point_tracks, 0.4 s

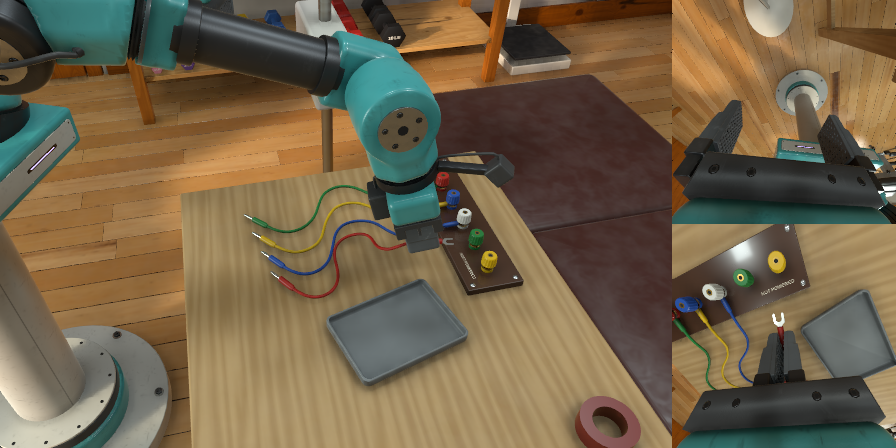R 106 16 712, 26 70 67, 4 68 -73, 5. L -209 -320 971, 1 73 68, -23 66 -71, 94. Camera 562, -1 -73 -68
0: (403.1, 161.4, 0.632)
1: (419.2, 229.0, 0.722)
2: (422.1, 243.4, 0.703)
10: (198.7, -42.0, 0.889)
11: (197.0, 47.8, 0.930)
12: (223.1, 18.7, 1.011)

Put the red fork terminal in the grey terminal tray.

0: (395.7, 172.1, 0.603)
1: (407.9, 247.6, 0.688)
2: (405.5, 259.6, 0.674)
10: (198.8, -42.0, 0.889)
11: (197.1, 47.9, 0.930)
12: (223.2, 18.7, 1.011)
